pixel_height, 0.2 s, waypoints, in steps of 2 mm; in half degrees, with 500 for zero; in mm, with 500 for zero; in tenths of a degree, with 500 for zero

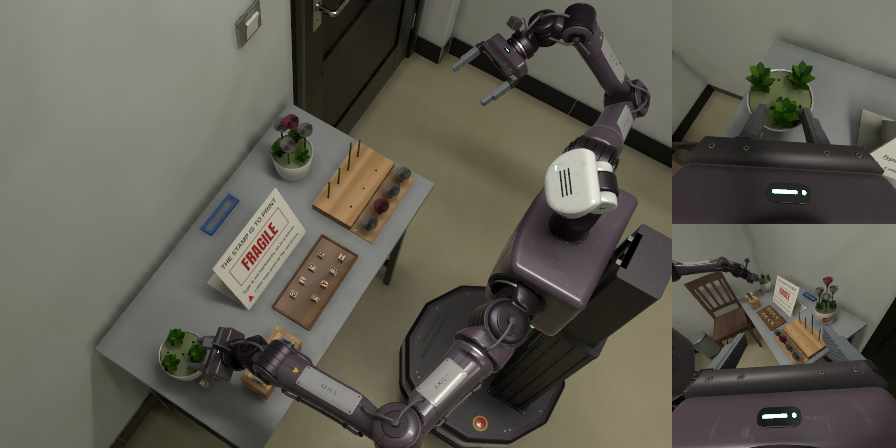R 367 1423 1014, -79 38 -48, -47 13 87, 110. L -260 1679 430, -70 69 19, 27 0 96, 51. Base. Camera 2565, 3 91 41, 100 -3 0

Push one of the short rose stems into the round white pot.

R471082571500500500500 L208350452500501500500 B500500500
